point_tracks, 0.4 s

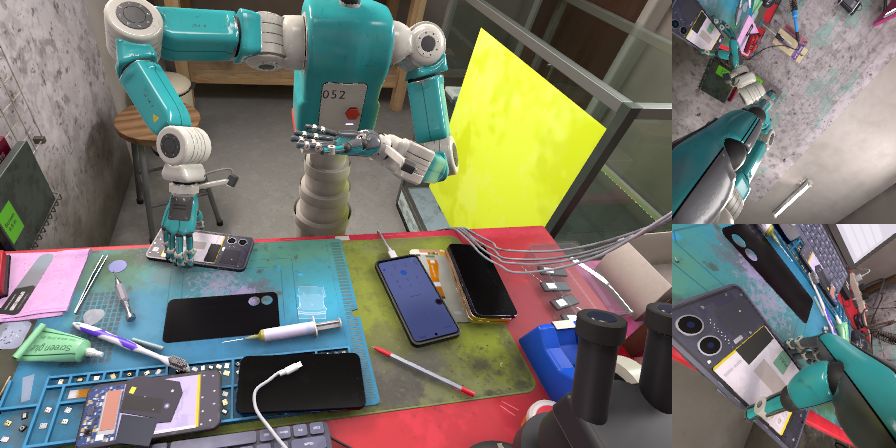R -236 34 668, -7 65 76, -7 76 -65, 63, tips 10 -8 81, 14 70 82, 3 70 83, -8 70 80, -19 69 68. L -1 -154 561, -38 -62 -69, 91 -38 -16, 20, tips 36 -68 50, 18 -96 63, 2 -101 67, -12 -96 64, -26 -79 58. Camera 1273, 10 -73 -68
0: (176.8, 192.5, 0.576)
1: (200.7, 224.1, 0.695)
2: (186.0, 263.7, 0.641)
3: (0.010, -0.008, 0.081)
4: (0.014, 0.070, 0.082)
5: (0.003, 0.070, 0.083)
6: (-0.008, 0.070, 0.080)
7: (-0.019, 0.069, 0.068)
10: (362.4, 174.0, 0.644)
11: (347.5, 107.4, 0.558)
12: (321.3, 119.5, 0.565)
13: (0.036, -0.068, 0.050)
14: (0.018, -0.096, 0.063)
15: (0.002, -0.101, 0.067)
16: (-0.012, -0.096, 0.064)
17: (-0.026, -0.079, 0.058)

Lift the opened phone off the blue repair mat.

0: (177.9, 167.0, 0.589)
1: (197.5, 215.2, 0.693)
2: (183.2, 243.0, 0.638)
3: (0.010, 0.008, 0.082)
4: (0.014, 0.068, 0.083)
5: (0.003, 0.069, 0.082)
6: (-0.008, 0.056, 0.081)
7: (-0.019, 0.057, 0.072)
10: (362.2, 173.5, 0.644)
11: (347.2, 106.9, 0.559)
12: (321.0, 119.0, 0.565)
15: (0.003, -0.101, 0.068)
16: (-0.012, -0.095, 0.065)
17: (-0.026, -0.081, 0.056)
